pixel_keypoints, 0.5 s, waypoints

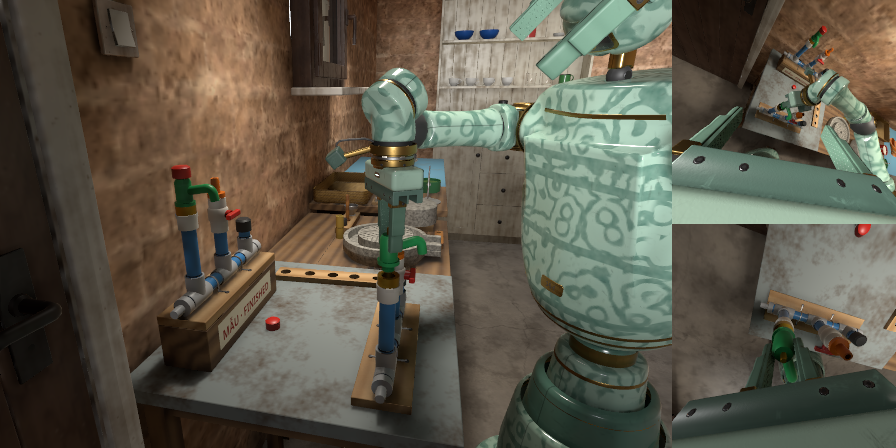R 85 26 649, 1 95 31, -29 -29 91, 27. L 200 -180 409, -57 59 58, 12 -63 76, 110. Base. Camera 1242, -1 -95 -31

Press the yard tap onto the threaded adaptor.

R554421506555536525550529487 L822096501 B500500500
